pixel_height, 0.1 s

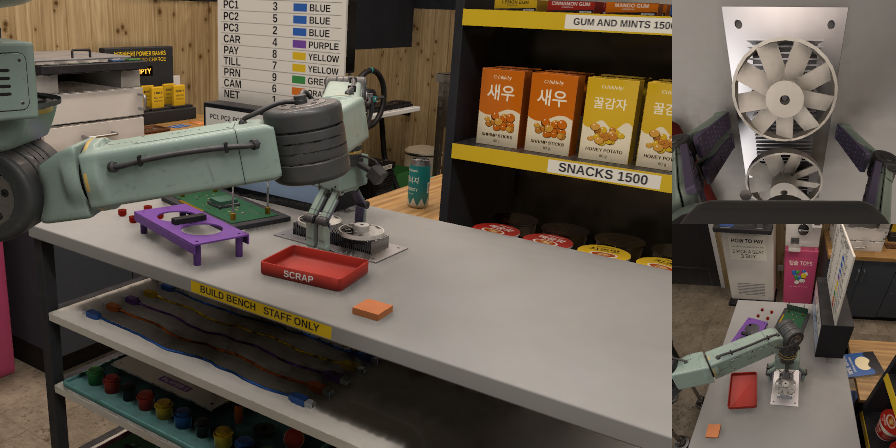R 20 392 1232, 0 100 0, 60 0 80, 112. Base. Camera 400, 1 29 96, 100 -4 0

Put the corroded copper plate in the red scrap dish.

R339222035500500500500 B500500500
